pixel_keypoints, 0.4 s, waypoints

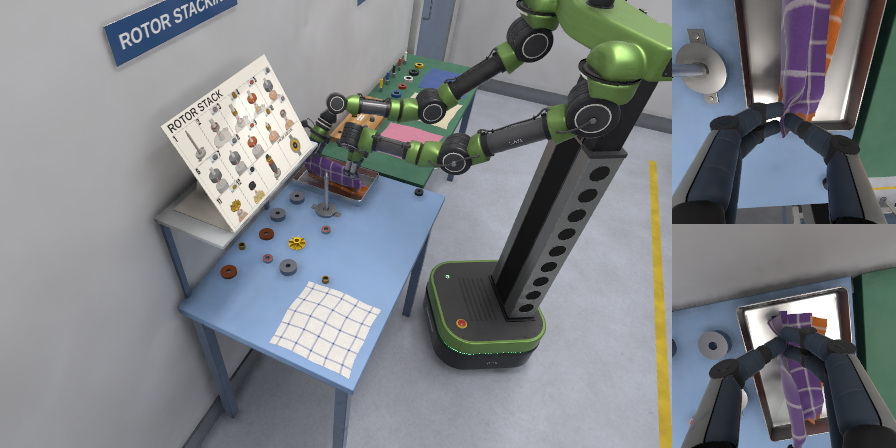R -89 -270 1747, -24 55 80, 52 -62 58, 0, tips 0 -6 141, 12 5 143, -12 6 144. L 67 -194 1692, -11 64 76, 52 -62 59, 0, tips 0 7 142, 12 -7 144, -12 -9 145. Base. Camera 1153, 2 -71 -70

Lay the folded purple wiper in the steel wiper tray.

R483368502474402501477398501t500516491i500487494m500488494 L521390501517423501514428501t500483491i500514494m500515494 B500501500
